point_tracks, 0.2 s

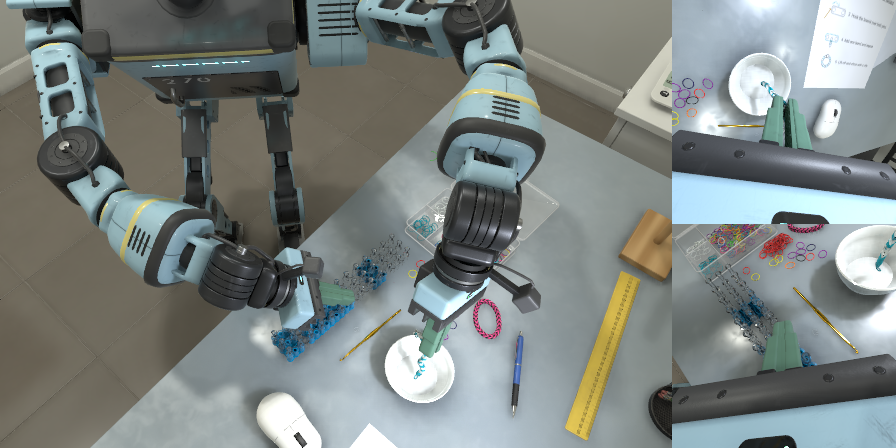R 14 117 827, 75 22 62, 22 80 -56, 0. L 129 163 701, -17 83 54, -67 30 -67, 5. Camera 797, 1 -56 -83
0: (282.8, 285.2, 0.752)
1: (342.6, 290.7, 0.832)
2: (345.5, 301.7, 0.821)
10: (456.4, 274.6, 0.636)
11: (425.1, 347.3, 0.692)
12: (435.2, 339.0, 0.709)

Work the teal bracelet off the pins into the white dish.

0: (284.1, 287.9, 0.759)
1: (342.3, 293.3, 0.840)
2: (345.2, 304.3, 0.829)
10: (456.5, 275.7, 0.636)
11: (425.5, 347.9, 0.693)
12: (434.8, 340.2, 0.709)
